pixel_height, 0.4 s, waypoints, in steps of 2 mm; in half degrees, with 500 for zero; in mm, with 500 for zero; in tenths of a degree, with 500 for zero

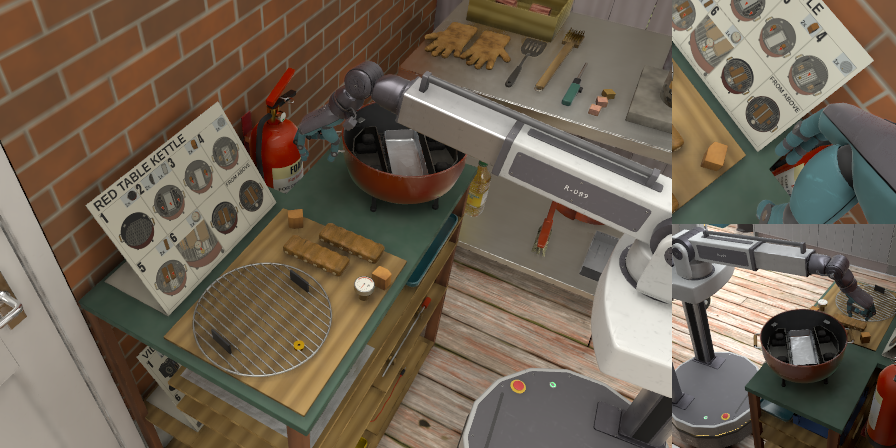R -33 912 1123, 6 100 -2, -98 6 21, 47, tips 15 17 122, 23 79 123, 7 79 123, -8 32 78, -18 32 71. Base. Camera 1981, 1 71 70, 100 -1 0

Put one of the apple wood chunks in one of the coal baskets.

R295193495502463505501t500500500m500500500r500500500l500500500
